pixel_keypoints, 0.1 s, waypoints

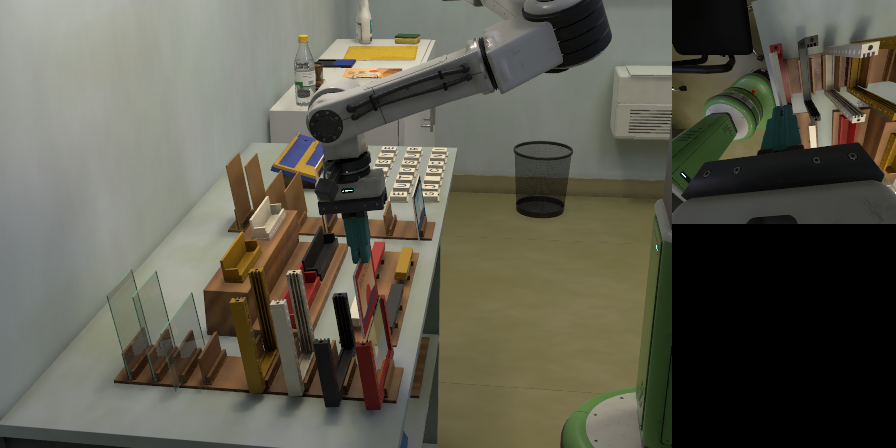R 37 43 1402, 15 93 34, -97 8 22, 2. Base. Camera 778, -3 -93 -37

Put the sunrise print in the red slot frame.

R513437503534549502517550503 B500500500
